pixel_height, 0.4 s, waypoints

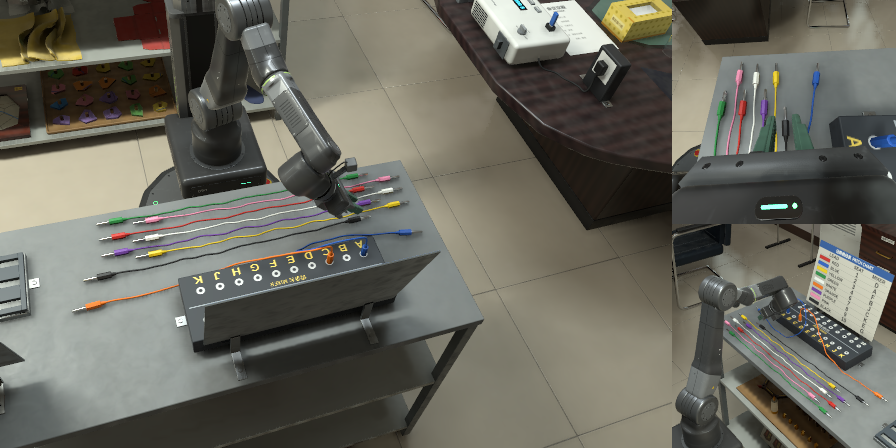R 184 1160 949, 64 72 27, 39 0 -92, 23. Base. Camera 1232, 9 79 60, 99 -12 0

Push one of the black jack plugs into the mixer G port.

R352209052501503496500 B500500500
